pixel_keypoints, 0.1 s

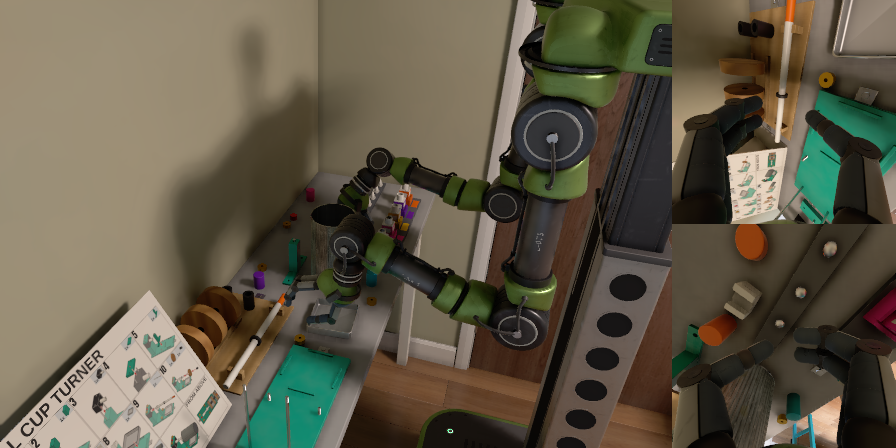R 38 32 1653, -9 86 50, 94 -9 33, 19, tips 0 -19 130, 12 17 131, -12 17 131. L -74 185 1255, -69 48 55, 66 72 20, 47, tips 0 33 145, 12 -31 147, -12 -31 147. Base. Camera 1751, 2 -85 -53

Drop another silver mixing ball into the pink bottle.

R514473511504528510513526509t500500500i500499500m500500500 L503590500476642500454607499t500500500i500499500m500499500
